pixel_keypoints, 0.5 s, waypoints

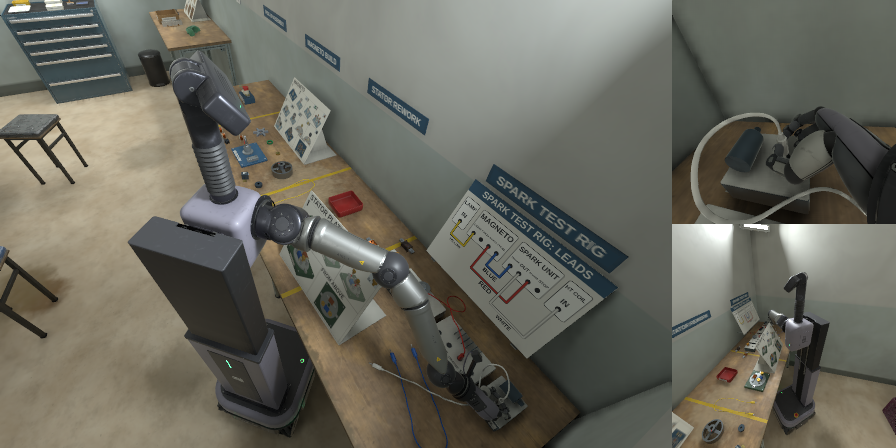R 437 469 836, 76 21 61, 32 69 -64, 1, tips 17 29 89, 17 48 91, 5 38 53, -8 36 47. Base. Camera 986, 3 -68 -73

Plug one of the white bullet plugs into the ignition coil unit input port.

R641772500661758497665767503t500513494i501486492m500500500r500499501 B500500500
